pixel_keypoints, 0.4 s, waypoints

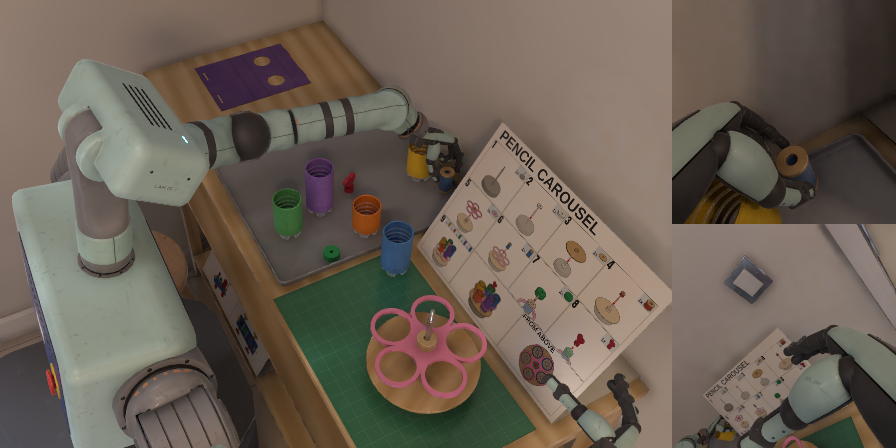R 285 181 838, -22 -69 69, 91 11 40, 81, tips 13 -10 103, 18 89 104, 3 90 105. L 228 -106 1515, 21 86 46, -85 40 -35, 26, tips 13 -13 104, 13 -66 105, 5 -37 62. Base. Camera 1116, 1 -66 -75

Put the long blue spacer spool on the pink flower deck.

R799871500 L600341501602427502617417500t500494500i500506500m500500500
